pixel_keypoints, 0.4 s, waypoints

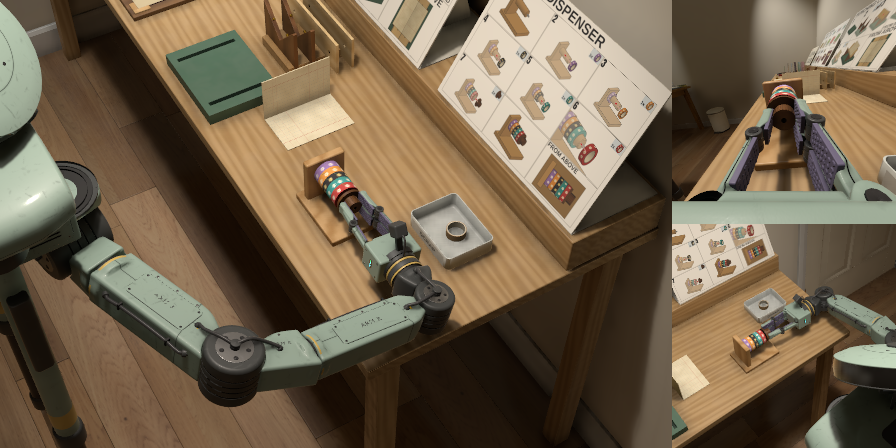R 35 -26 1981, -49 -67 56, 87 -31 40, 25. Base. Camera 1571, -1 -65 -76

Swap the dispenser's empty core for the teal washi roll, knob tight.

R554545500514471497524482503 B500500500
